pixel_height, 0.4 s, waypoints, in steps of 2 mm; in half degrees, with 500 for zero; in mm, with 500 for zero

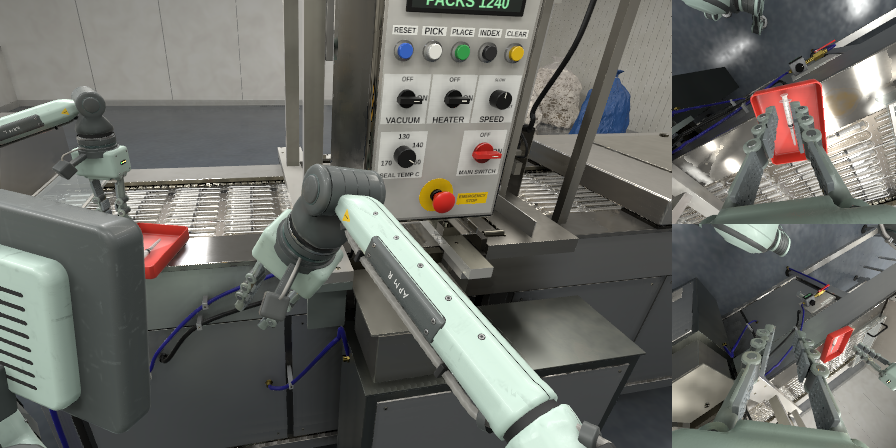R -92 351 427, -43 84 34, -80 -53 30, 28. L -438 397 733, 0 100 -1, -100 0 9, 20. Camera 1446, 2 46 89, 100 -4 0

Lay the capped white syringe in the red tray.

done
